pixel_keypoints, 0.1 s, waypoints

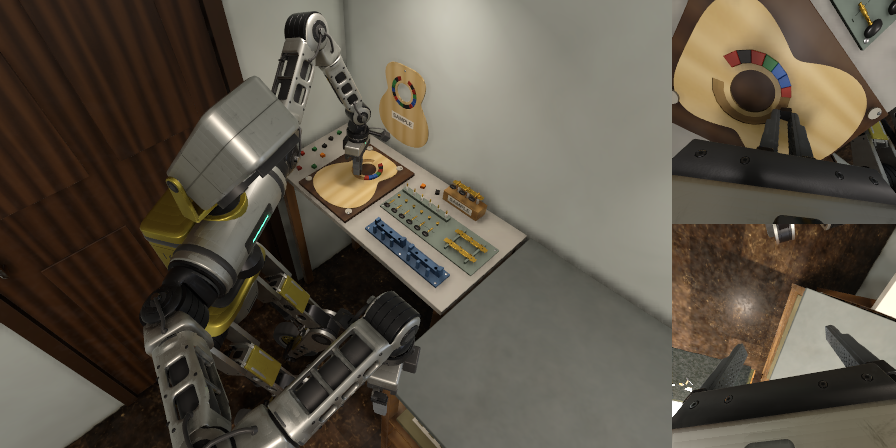R 94 266 723, 8 65 76, 31 -74 60, 110. L 71 -179 1341, 3 70 71, -36 67 -65, 13. Base. Camera 950, -8 -65 -76

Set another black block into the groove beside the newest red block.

R553680500 L523375502522424505524418498 B500500500
